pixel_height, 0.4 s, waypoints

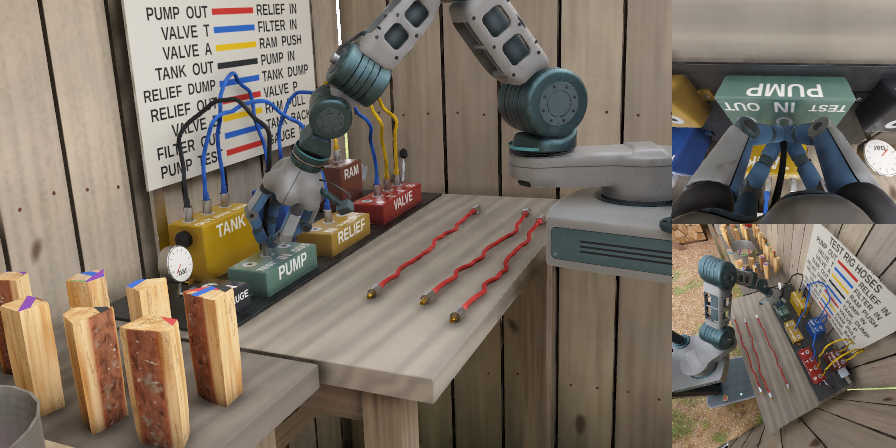R -139 359 1291, -46 85 27, -86 -36 -35, 6, tips 0 -9 154, 9 0 154, 0 16 156, -17 0 156. Base. Camera 445, -2 26 97, 100 7 0

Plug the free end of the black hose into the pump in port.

R270237084500500498529t500483503i517500503m500512502r489500502 B500500500
